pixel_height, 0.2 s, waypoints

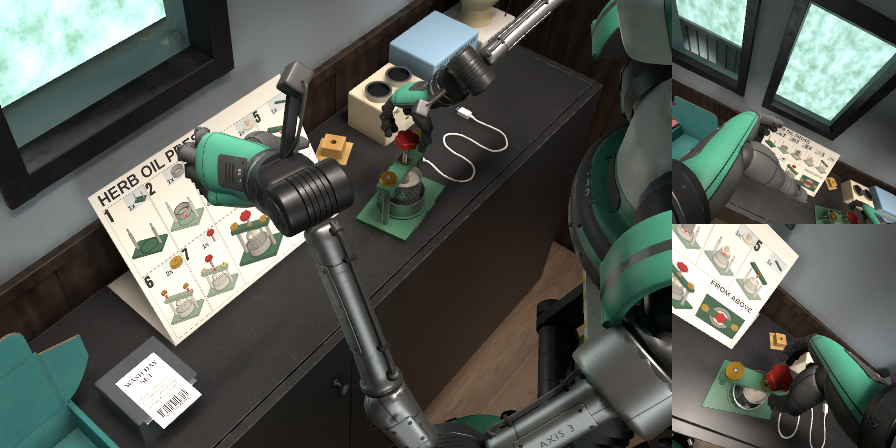R 130 965 1066, 1 100 0, -73 0 68, 55, tips 14 12 124, 24 82 126, 6 82 126, -10 40 63, -22 40 57. L -98 605 662, 15 55 82, 99 -6 -14, 96, tips 15 12 123, 21 -106 124, 4 -106 125, -13 -107 122, -28 -104 102. Base. Camera 1150, 0 75 66, 100 0 0

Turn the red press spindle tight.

R406136184500422501484t501508500i500493499m500491500r500500503l501499503 L248140544500500500500 B500500500
